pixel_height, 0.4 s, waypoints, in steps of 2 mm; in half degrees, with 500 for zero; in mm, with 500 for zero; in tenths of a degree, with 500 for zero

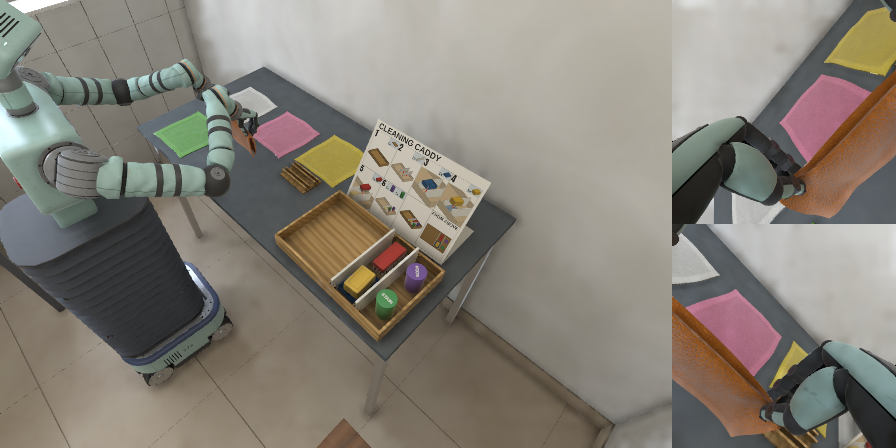R -303 878 1121, -1 100 0, 75 1 66, 2, tips 14 23 105, 18 39 104, 3 38 105. L -418 878 1252, -1 100 0, -75 0 -66, 2, tips 12 -27 105, 18 -42 105, 3 -41 106. Base. Camera 1858, 0 78 62, 100 0 0

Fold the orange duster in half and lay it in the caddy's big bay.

R252128492500500500498t503532487i497482489m501491494 L226106492500500500498t505467484i498521489m501512493 B500500500
